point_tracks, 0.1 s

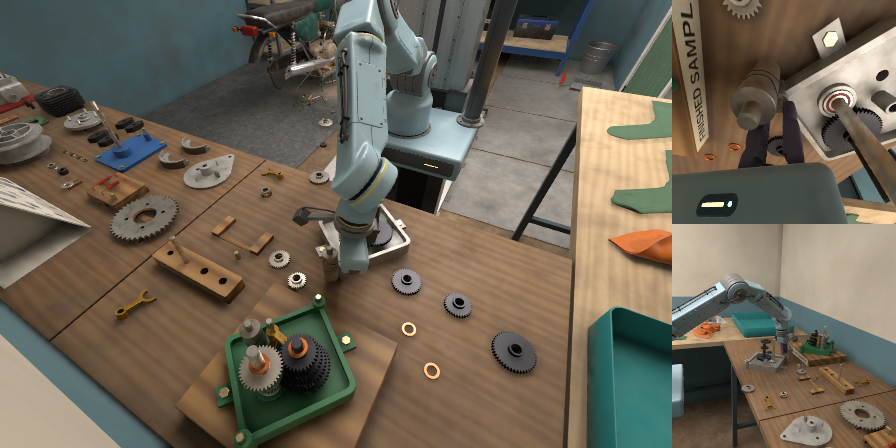R 20 62 604, -11 67 73, -4 -74 67, 16. Base. Camera 538, -3 -69 -72
0: (354.9, 211.7, 0.516)
1: (346.0, 262.6, 0.592)
2: (344.8, 247.8, 0.616)
base: (0.000, 0.000, 0.000)

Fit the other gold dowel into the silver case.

0: (354.6, 208.8, 0.511)
1: (345.7, 260.6, 0.587)
2: (344.5, 245.7, 0.611)
